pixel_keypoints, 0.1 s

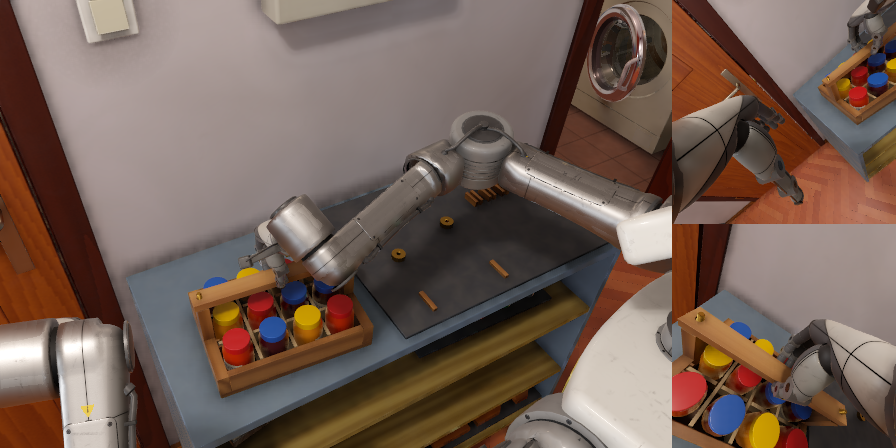R -108 89 1064, 1 72 69, -40 -63 67, 28, tips 15 28 134, 26 72 135, 7 72 135, -11 47 60. L -326 209 769, -2 74 68, 35 64 -69, 104, tips 9 10 133, 25 -112 135, 7 -113 135, -11 -113 131. Base. Camera 944, 2 -74 -68

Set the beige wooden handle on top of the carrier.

R433500501443582505436562496t500506498i500498499m500498499r500500500 L222652500 B500500500
